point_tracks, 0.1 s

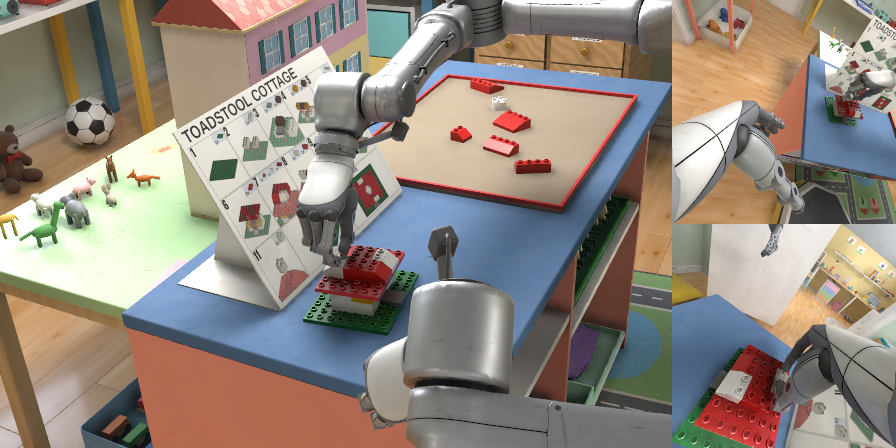R 4 50 1252, 11 90 42, -41 42 -81, 8, tips 17 33 122, 19 67 123, 7 48 72, -11 45 65. L 105 144 854, 52 16 84, 81 -40 -43, 104, tips 9 10 133, 25 -112 135, 6 -113 135, -11 -113 131. Base. Camera 716, -7 -88 -48
0: (328.6, 180.7, 1.202)
1: (341.9, 252.9, 1.263)
2: (334.0, 261.7, 1.241)
3: (0.017, 0.033, 0.122)
4: (0.019, 0.067, 0.123)
5: (0.007, 0.048, 0.072)
6: (-0.011, 0.045, 0.065)
10: (383.8, 366.4, 0.754)
11: (497.7, 347.5, 0.828)
12: (389.5, 388.4, 0.881)
13: (0.009, 0.010, 0.133)
14: (0.025, -0.112, 0.135)
15: (0.006, -0.113, 0.135)
16: (-0.011, -0.113, 0.131)
base: (0.000, 0.000, 0.000)

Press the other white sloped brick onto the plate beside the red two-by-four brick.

0: (329.5, 189.2, 1.209)
1: (341.9, 261.7, 1.267)
2: (336.3, 268.1, 1.251)
3: (0.016, 0.038, 0.121)
4: (0.019, 0.062, 0.122)
5: (0.007, 0.048, 0.070)
6: (-0.011, 0.045, 0.063)
10: (382.8, 367.3, 0.754)
11: (496.9, 348.2, 0.828)
12: (388.8, 389.1, 0.881)
